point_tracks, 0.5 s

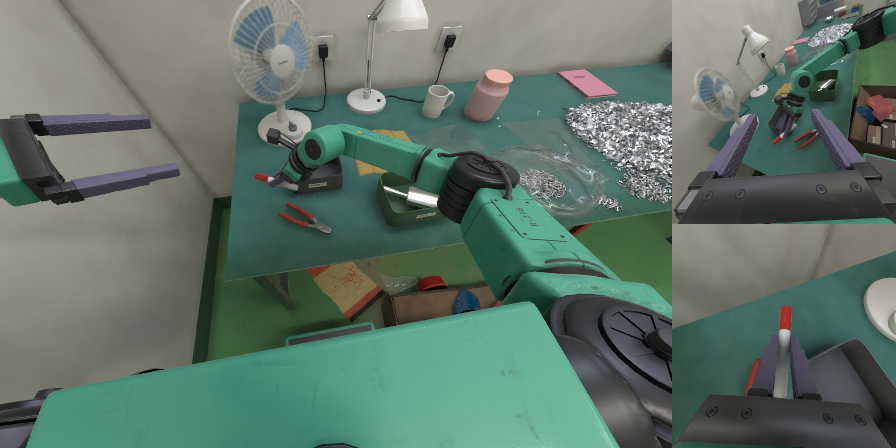R -171 -123 631, -63 17 76, 35 -81 47, 15. L -253 -108 310, 68 -36 63, 58 80 -17, 80. Camera 1335, 0 -50 -87
0: (295.7, 163.7, 0.540)
1: (271.4, 183.9, 0.623)
2: (277.4, 174.8, 0.639)
10: (14.1, 161.3, 0.233)
11: (168.8, 172.3, 0.301)
12: (136.6, 118.9, 0.318)

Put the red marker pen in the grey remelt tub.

0: (322.3, 135.5, 0.558)
1: (299.5, 155.4, 0.652)
2: (303.5, 151.1, 0.661)
10: (14.7, 161.0, 0.234)
11: (169.2, 172.1, 0.301)
12: (137.0, 118.7, 0.318)
